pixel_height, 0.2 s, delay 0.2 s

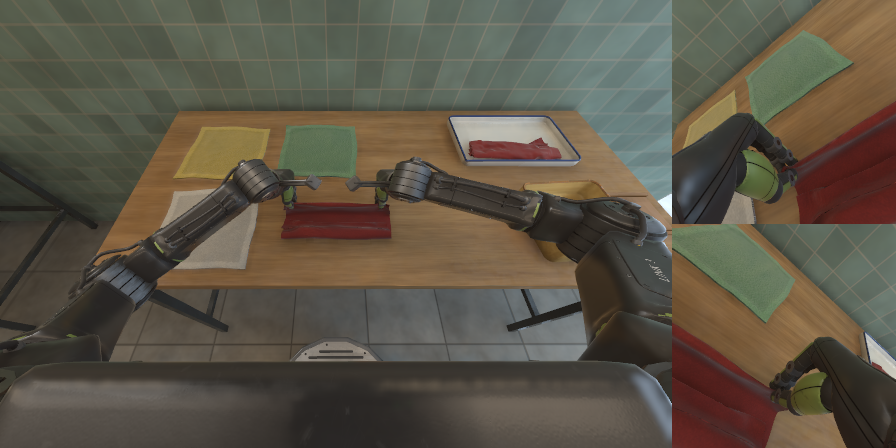R 122 531 412, 1 100 1, 1 -1 100, 0, tips 15 38 126, 24 48 125, 8 49 127, -10 43 56, -22 41 51. L -123 533 415, 4 100 0, -1 0 -100, 0, tips 16 -34 123, 23 -47 125, 5 -44 124, -11 -43 56, -22 -42 51. Base. Head 0 57. Camera 586, 0 84 54, 100 0 0

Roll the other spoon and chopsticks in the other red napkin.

R381204062500500500501t501523491i497492497m497490495r499500500l501499501 L289203061500500500500t501487496i498508497m500506497r500500500l501501500 B500500500
